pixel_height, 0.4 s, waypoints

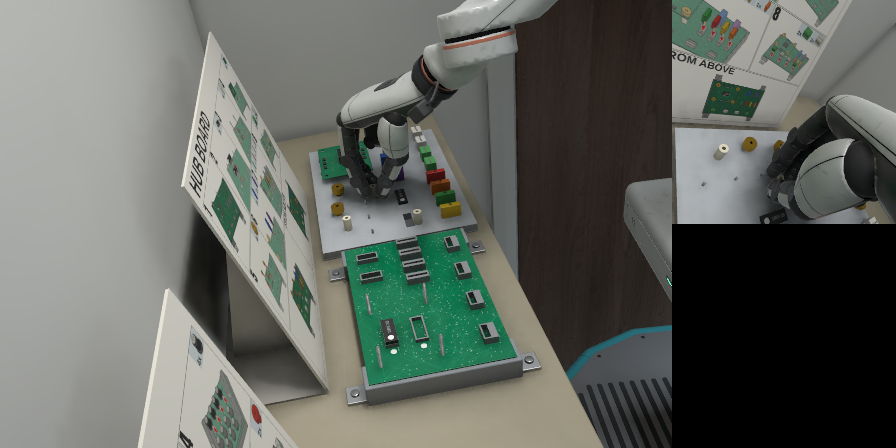R -29 534 861, -12 99 7, -82 -14 56, 0, tips 22 56 177, 34 78 178, 9 78 178, -14 58 86, -30 57 77. Camera 561, -10 57 82, 99 17 0

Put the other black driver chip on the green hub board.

R373172047501500499500t501507498i500497500m500496499r500502496l500501497
